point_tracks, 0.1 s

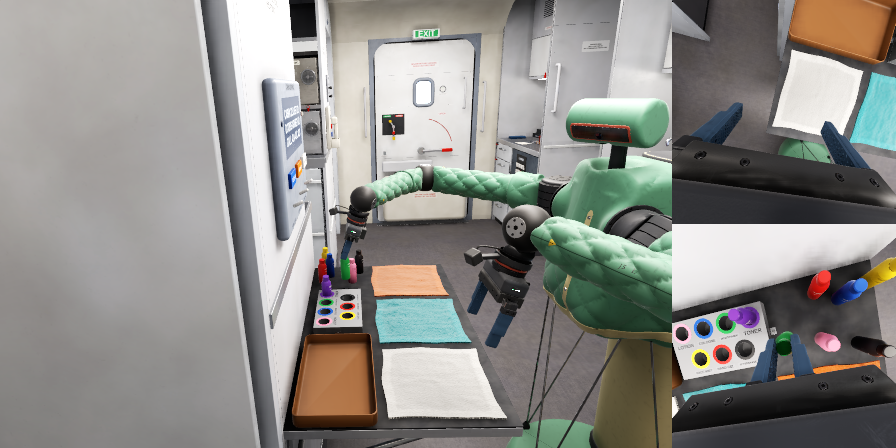R 29 106 1452, -30 90 30, 4 -31 95, 20. L 292 198 831, -29 91 30, 2 -31 95, 110. Base. Camera 694, -5 -95 -31
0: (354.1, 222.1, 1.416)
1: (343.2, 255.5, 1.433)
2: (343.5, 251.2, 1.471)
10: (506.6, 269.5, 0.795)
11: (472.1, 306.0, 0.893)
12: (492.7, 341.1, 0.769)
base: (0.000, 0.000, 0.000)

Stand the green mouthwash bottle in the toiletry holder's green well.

0: (354.7, 225.7, 1.377)
1: (343.6, 259.7, 1.397)
2: (343.8, 255.7, 1.430)
10: (506.3, 269.9, 0.795)
11: (471.8, 306.4, 0.893)
12: (492.4, 341.6, 0.769)
